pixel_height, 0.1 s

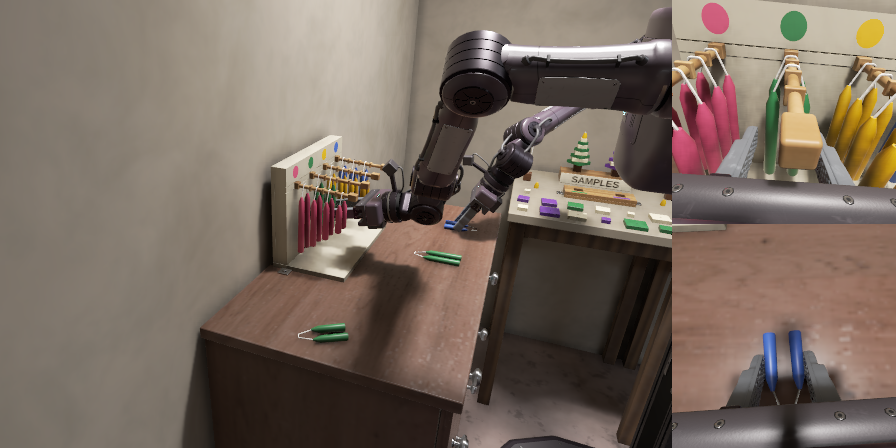R 337 484 1144, -48 86 15, 30 0 95, 39. L 8 391 986, -91 21 36, 37 0 93, 53. Base. Camera 501, 1 40 92, 100 -3 0

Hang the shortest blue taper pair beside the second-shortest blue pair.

R459220022499501500461 L336208110500500500500 B500500500
